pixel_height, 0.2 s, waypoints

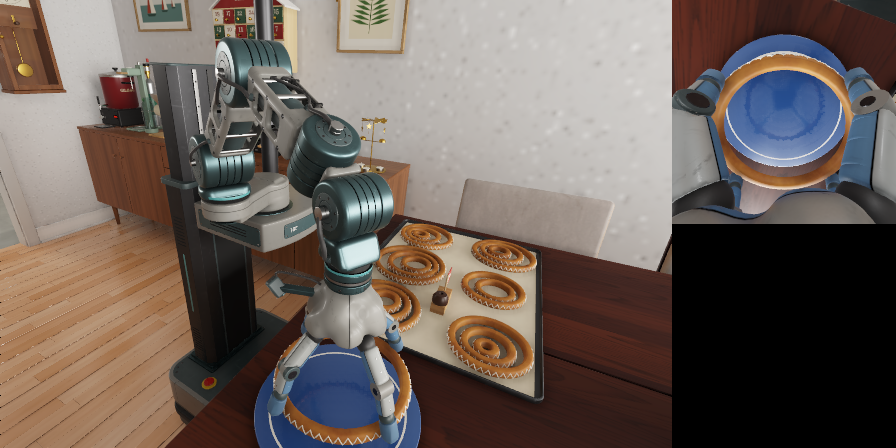R 24 401 359, 0 100 0, 84 0 54, 160, tips 0 -102 151, 104 0 151, 0 105 151, -103 0 151. Base. Camera 478, 2 41 91, 100 -4 0

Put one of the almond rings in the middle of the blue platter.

R341373075500500500500t500504502i493499503m500493503r507499503 B500500500
